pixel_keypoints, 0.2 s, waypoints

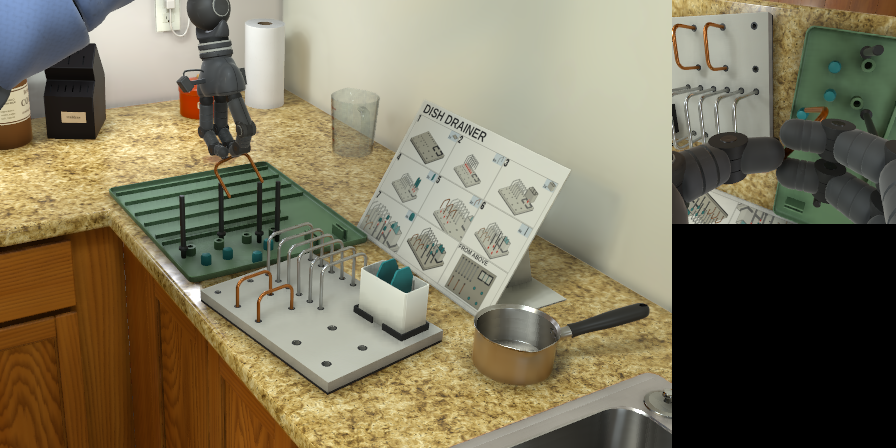R -187 -124 1694, 14 97 21, -59 -8 80, 0, tips 0 -12 158, 15 7 159, -15 6 160. Base. Camera 839, 4 -90 -43

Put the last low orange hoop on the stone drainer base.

R384334487402432481396433482t500502499i500499500m500499499 B500500500
